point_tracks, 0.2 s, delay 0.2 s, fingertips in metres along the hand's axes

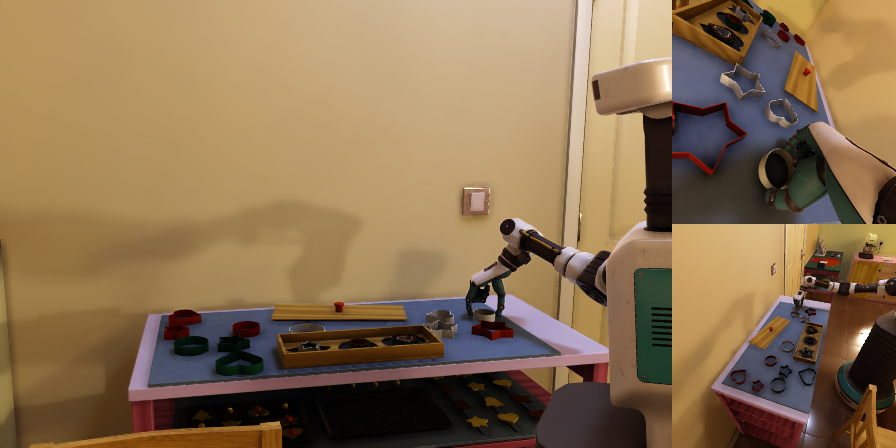R 399 235 1719, 0 99 16, -99 -3 16, 38, tips 15 10 124, 15 83 126, 6 43 74, -10 40 66, -21 39 59. Base. Camera 532, 0 -99 -16
0: (485.0, 266.7, 1.699)
1: (494.2, 310.8, 1.714)
2: (472.2, 309.7, 1.723)
3 thumb: (0.015, 0.010, 0.124)
4 index: (0.015, 0.083, 0.126)
5 middle: (0.006, 0.043, 0.074)
6 ring: (-0.010, 0.040, 0.066)
7 little: (-0.021, 0.039, 0.059)
base: (0.000, 0.000, 0.000)

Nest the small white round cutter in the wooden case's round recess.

0: (484.3, 251.1, 1.689)
1: (490.3, 295.4, 1.705)
2: (474.8, 294.7, 1.712)
3 thumb: (0.016, 0.018, 0.124)
4 index: (0.016, 0.076, 0.126)
5 middle: (0.006, 0.043, 0.069)
6 ring: (-0.010, 0.040, 0.060)
7 little: (-0.021, 0.039, 0.055)
